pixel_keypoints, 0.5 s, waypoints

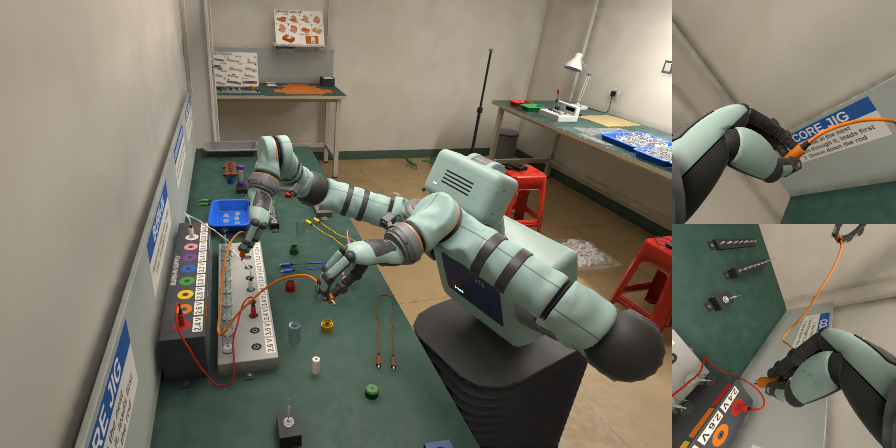R -185 44 928, -48 83 29, 18 42 -89, 4, tips 13 28 104, 20 43 106, 5 46 105. L -10 99 663, -61 77 17, 57 28 77, 7, tips 12 -29 104, 20 -49 105, 5 -49 105. Base. Camera 747, 5 -89 -45

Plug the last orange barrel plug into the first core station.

R386502540365569537364575544t501515495i499495498m500492496 L511529537447601508441594515t501486495i499508497m500507496 B500501500
